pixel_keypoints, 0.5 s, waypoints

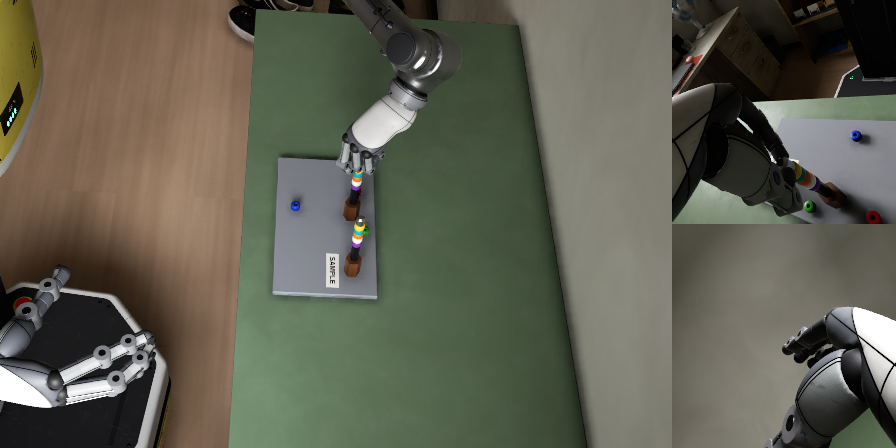R -241 86 1015, 64 -63 44, 77 57 -29, 104, tips 9 -10 133, 25 112 135, 7 113 135, -11 113 131. L 42 -98 1685, -9 59 80, 73 -50 46, 0, tips 18 -41 122, 19 -64 123, 7 -48 68, -11 -46 60. Base. Camera 1444, 9 -59 -80

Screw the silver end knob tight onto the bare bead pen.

R172748500222571500307679500 L532341500530408500518417500t500474488i507529479m500500500r500500500 B500500500
